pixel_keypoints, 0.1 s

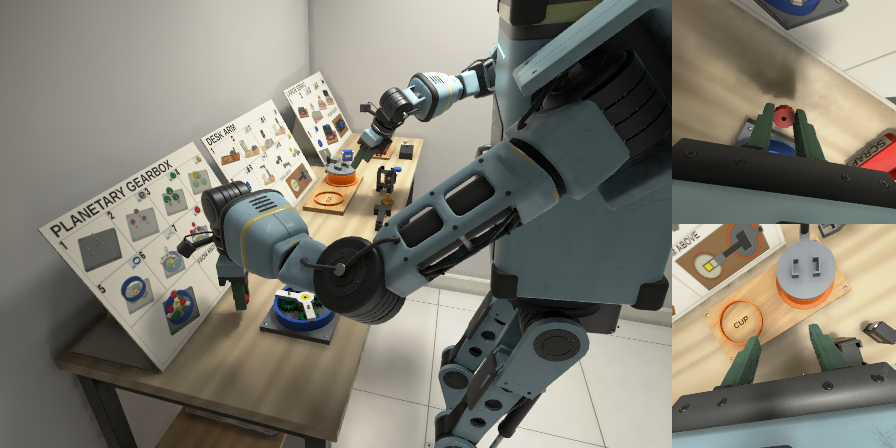R 77 -190 1257, -41 62 67, 58 -39 71, 60. L -185 147 822, 1 87 50, -3 -49 87, 24. Base. Camera 576, 0 -87 -49

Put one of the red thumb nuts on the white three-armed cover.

R543359500 L402506477412578472407593485
